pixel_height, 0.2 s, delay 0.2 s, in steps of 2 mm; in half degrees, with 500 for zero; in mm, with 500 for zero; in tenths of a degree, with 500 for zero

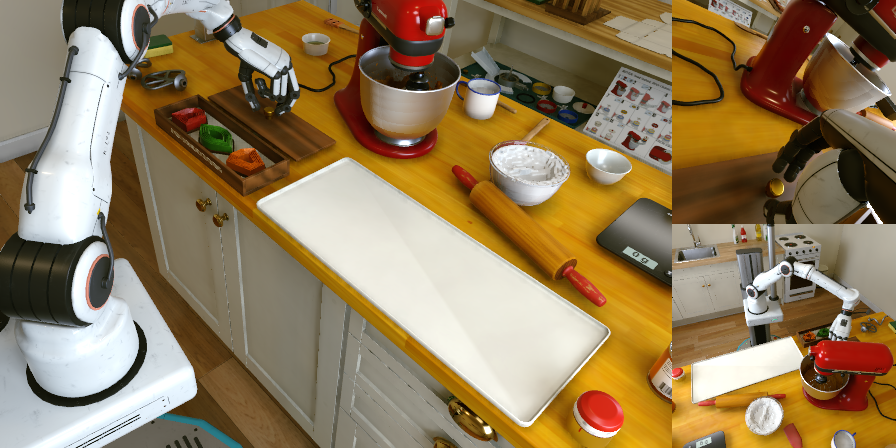R -121 689 1186, 0 100 -1, 100 0 -4, 35, tips 21 37 177, 33 94 178, 9 93 178, -14 57 94, -31 55 85. Base. Camera 1649, 4 67 74, 100 -6 0

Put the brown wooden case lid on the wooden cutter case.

R267105478500500500491t500508499i500497500m500497500r500500496l501501497 B500500500
